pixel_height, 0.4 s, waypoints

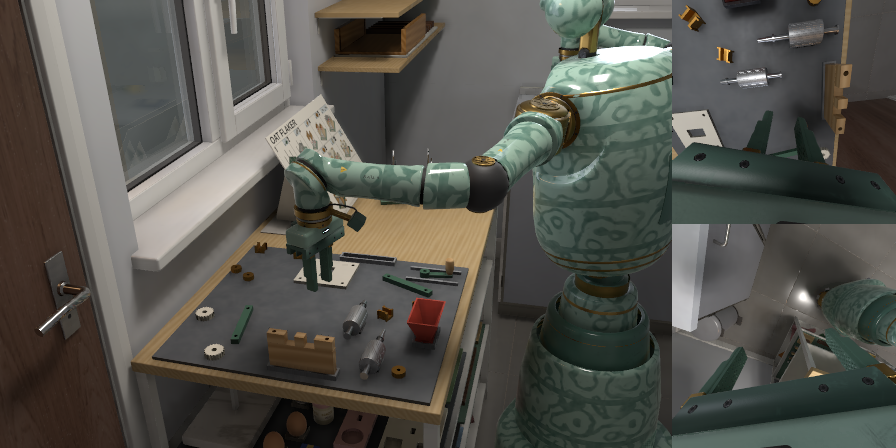R 670 563 2009, -1 100 0, 33 0 -94, 110. L -62 626 1090, 1 100 0, -61 1 -79, 32. Base. Camera 772, -2 43 90, 100 5 0

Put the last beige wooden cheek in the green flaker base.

R565098209 L298311133499462500500
